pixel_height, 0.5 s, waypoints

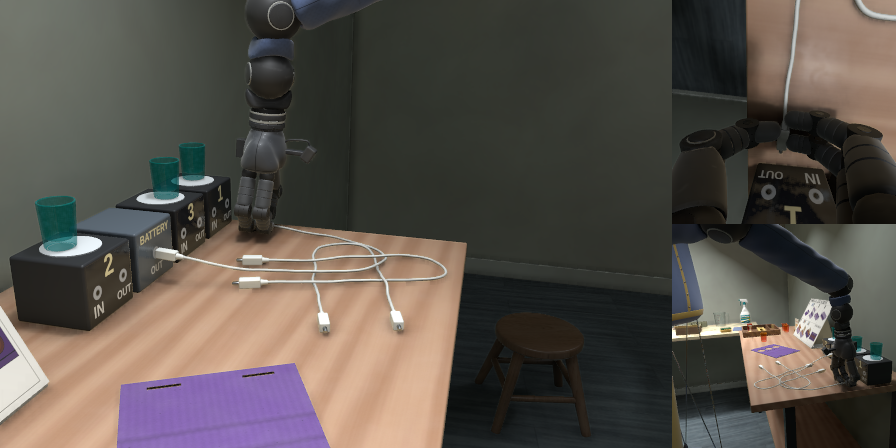R -122 359 1054, -7 100 2, -18 1 -98, 4, tips 0 -15 158, 15 10 159, -15 13 160. Camera 365, 1 31 95, 100 -2 0

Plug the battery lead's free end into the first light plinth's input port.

R255202058500500500496t500520486i500485491m500481489
